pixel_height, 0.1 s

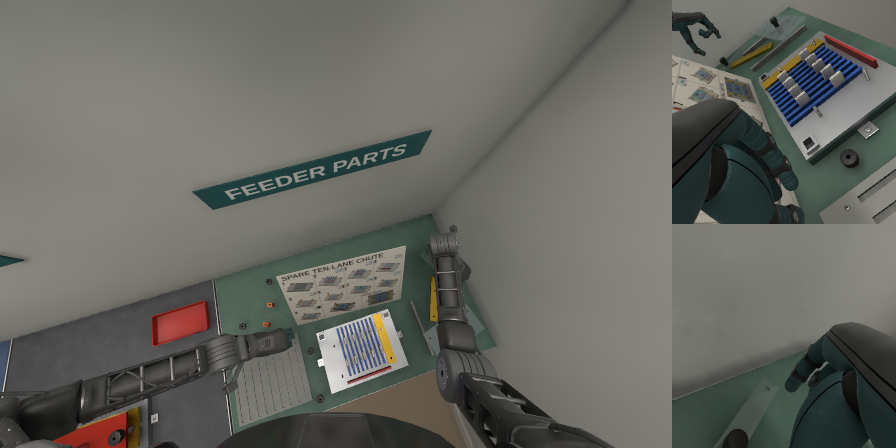R 434 893 156, 4 100 4, 77 -1 -64, 46, tips 15 6 122, 15 89 124, 6 44 74, -10 40 66. L -179 855 -84, 0 100 0, -98 0 -21, 13, tips 15 -33 124, 21 -61 125, 4 -60 125, -13 -61 122. Base. Head 0 69. Camera 993, 0 93 36, 100 0 0

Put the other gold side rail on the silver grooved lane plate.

R448274097505484496485t501511485i501489483m500500500r500500500 L280342137500500500499t500500500i500500499m500500500r500500500 B500500500 E500499
